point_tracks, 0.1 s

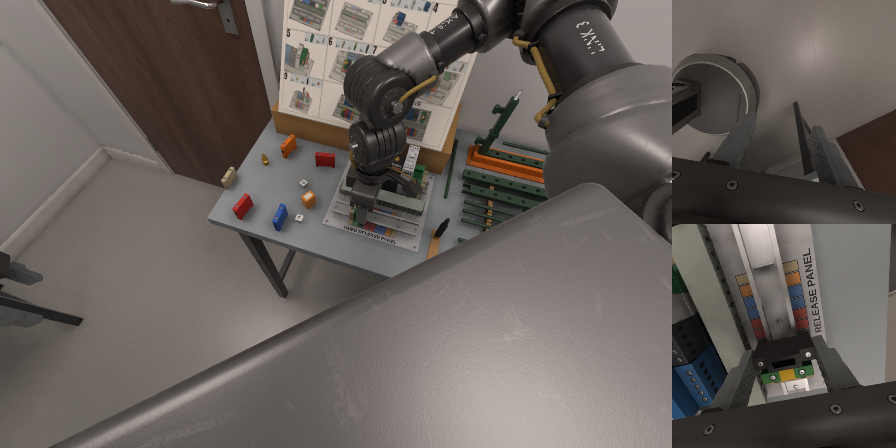R 67 -39 656, 0 48 88, -33 83 -45, 59. L -441 106 416, 0 49 87, -44 -78 44, 57. Base. Camera 1390, 0 -48 -87
0: (370.1, 172.1, 0.551)
1: (369.4, 192.3, 0.674)
2: (359.5, 220.2, 0.638)
10: (-76.3, 267.4, 0.311)
11: (27.9, 274.1, 0.433)
12: (26.6, 322.1, 0.399)
base: (0.000, 0.000, 0.000)

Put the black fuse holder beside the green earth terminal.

0: (369.6, 173.9, 0.556)
1: (368.3, 195.9, 0.676)
2: (360.1, 219.1, 0.646)
10: (-75.1, 265.8, 0.312)
11: (28.4, 273.1, 0.434)
12: (27.1, 320.8, 0.400)
base: (0.000, 0.000, 0.001)
